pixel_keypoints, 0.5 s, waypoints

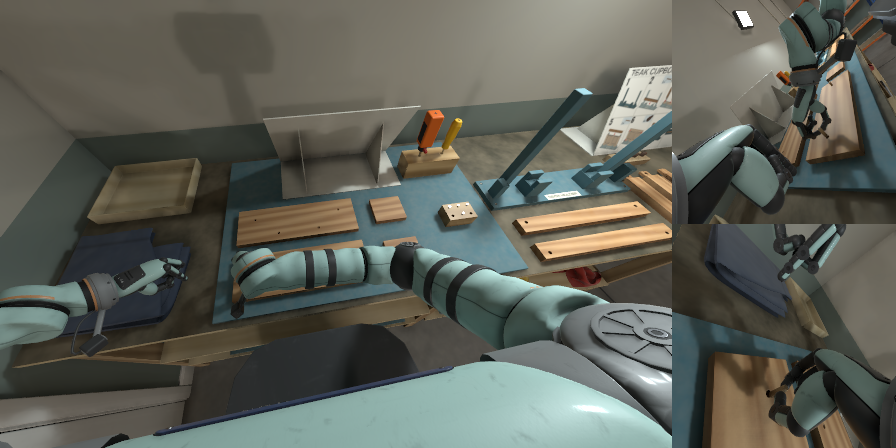R -215 122 585, 3 46 89, -76 -56 32, 0, tips 15 32 91, 15 48 90, 5 37 55. L -340 120 498, 20 32 93, -61 78 -14, 0, tips 18 -37 68, 15 -39 104, 5 -37 62. Base. Head -10 52. Camera 597, 1 -56 -83

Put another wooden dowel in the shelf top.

R398548512421574510416567509t500504498i500498499m500500500 L290569500t501499500i500500500m500500500 B500500500 E501500
